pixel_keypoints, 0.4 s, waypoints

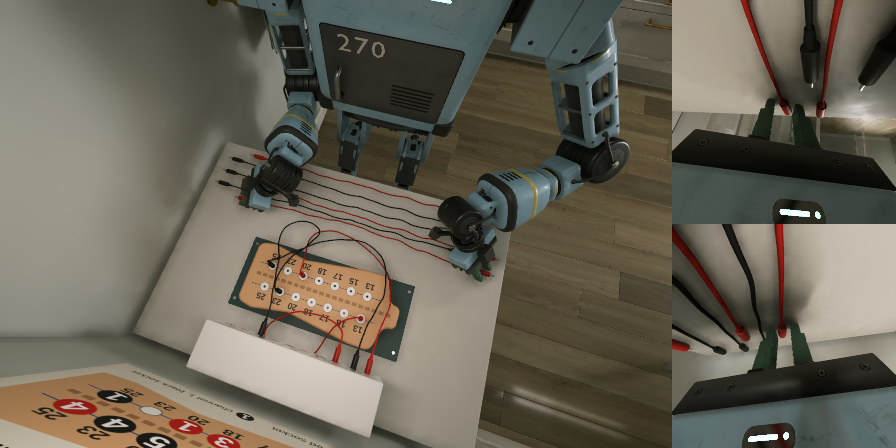R -256 -73 907, -64 20 74, -7 95 -32, 19. L 365 118 810, 50 64 58, 68 -71 20, 26. Base. Camera 836, -5 -33 -94

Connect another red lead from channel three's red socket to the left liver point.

R428442503410449504407473502 L632525503648561501640578503 B500500500
